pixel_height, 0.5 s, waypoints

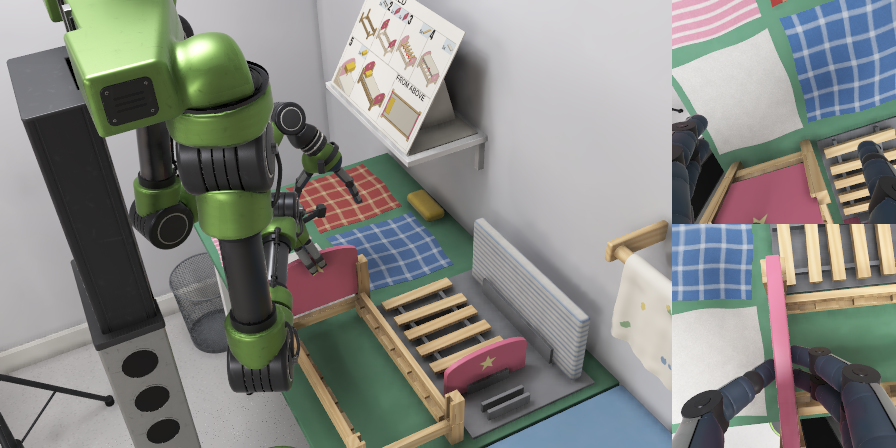R -135 1093 1288, 34 94 11, 40 -4 -92, 6, tips 0 -12 145, 12 11 146, -12 11 146. L -108 1058 1469, 0 100 0, 100 0 -1, 126, tips 0 75 145, 12 -74 147, -12 -74 147. Base. Camera 1292, -5 61 79, 100 8 0

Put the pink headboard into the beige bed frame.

R314266185500500500494t500519491i500480490m500481491 L325199235 B500500500
